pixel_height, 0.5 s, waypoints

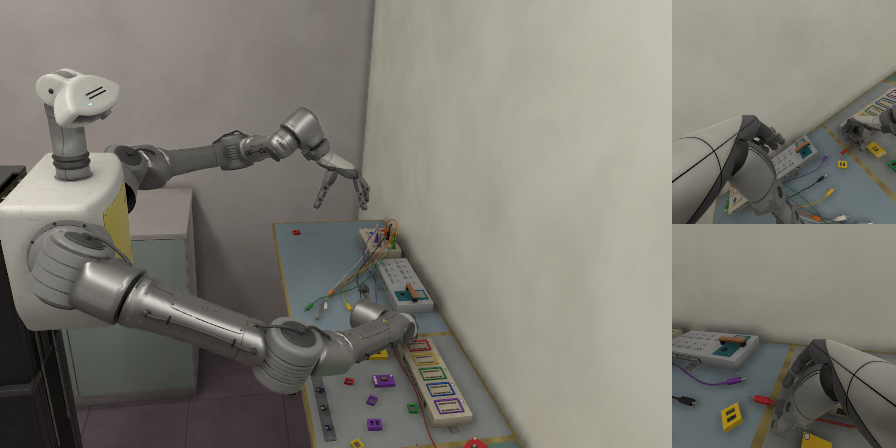R 198 868 1194, -11 79 61, 98 0 18, 9, tips 17 32 122, 18 69 123, 7 47 80, -11 43 71. L 44 567 1330, 0 100 0, -98 0 -18, 104, tips 9 10 133, 25 -112 135, 7 -113 135, -11 -113 131. Base. Camera 901, 2 42 91, 100 -5 0

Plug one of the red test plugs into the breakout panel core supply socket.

R388332004499495500499t500500500i499500500m500500500r500500501 L340204334 B500500500
